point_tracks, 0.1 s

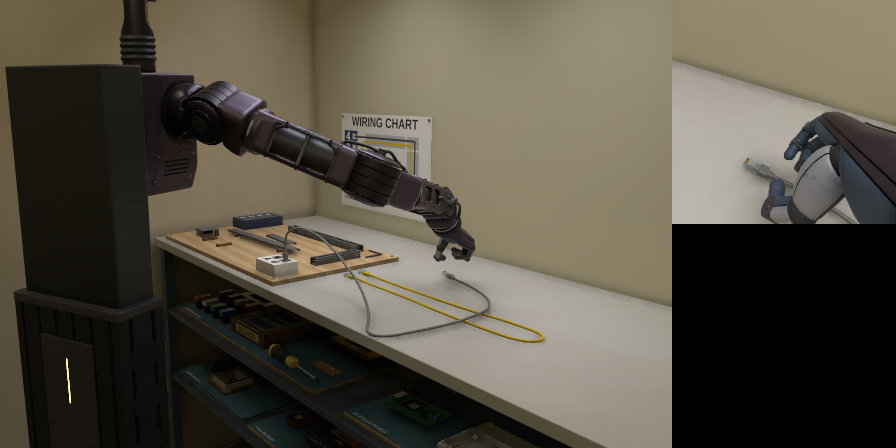R 258 84 1532, -18 81 55, 91 -9 41, 13, tips 14 21 90, 14 58 91, 5 37 62, -8 34 55, -18 33 50. Base. Camera 1287, 0 -98 -20
0: (462.7, 216.5, 1.466)
1: (441.8, 260.3, 1.525)
2: (454.0, 258.8, 1.539)
3: (0.014, 0.021, 0.090)
4: (0.014, 0.058, 0.091)
5: (0.005, 0.037, 0.062)
6: (-0.008, 0.034, 0.055)
7: (-0.018, 0.033, 0.050)
base: (0.000, 0.000, 0.000)

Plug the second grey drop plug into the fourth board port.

0: (462.9, 222.8, 1.480)
1: (442.3, 266.2, 1.539)
2: (454.5, 264.6, 1.552)
3: (0.014, 0.021, 0.091)
7: (-0.018, 0.033, 0.049)
